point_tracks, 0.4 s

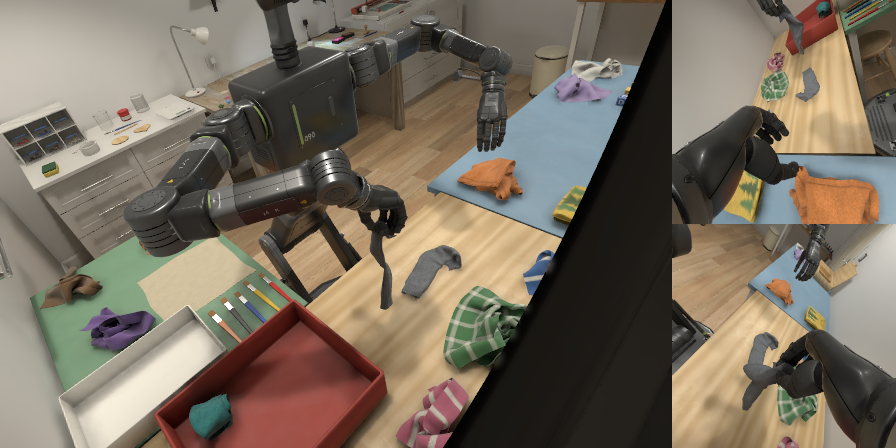R 91 9 823, 17 75 63, 72 -53 44, 3, tips 15 41 122, 21 59 125, 4 60 125, -13 55 122, -28 57 109. L 429 -238 1129, 14 80 58, 33 -59 74, 44, tips 15 -17 124, 21 -76 126, 4 -77 125, -13 -77 122, -28 -79 109. Base. Camera 1619, -17 -75 -64
0: (371.9, 181.0, 0.747)
1: (374.4, 230.3, 0.818)
2: (381.6, 224.6, 0.828)
3: (0.015, 0.041, 0.122)
4: (0.021, 0.059, 0.125)
5: (0.004, 0.060, 0.125)
6: (-0.013, 0.055, 0.122)
7: (-0.028, 0.057, 0.109)
10: (485.4, 101.1, 1.060)
11: (482.6, 136.9, 1.153)
12: (481.5, 146.5, 1.105)
13: (0.015, -0.017, 0.124)
14: (0.021, -0.076, 0.126)
15: (0.004, -0.077, 0.125)
16: (-0.013, -0.077, 0.122)
17: (-0.028, -0.079, 0.109)
base: (0.000, 0.000, 0.000)

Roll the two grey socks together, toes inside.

0: (370.3, 186.4, 0.758)
1: (373.9, 234.4, 0.829)
2: (379.4, 229.0, 0.839)
3: (0.017, 0.050, 0.119)
4: (0.021, 0.051, 0.123)
5: (0.004, 0.056, 0.123)
6: (-0.013, 0.054, 0.122)
10: (485.4, 101.0, 1.060)
11: (482.6, 136.8, 1.153)
12: (481.6, 146.4, 1.105)
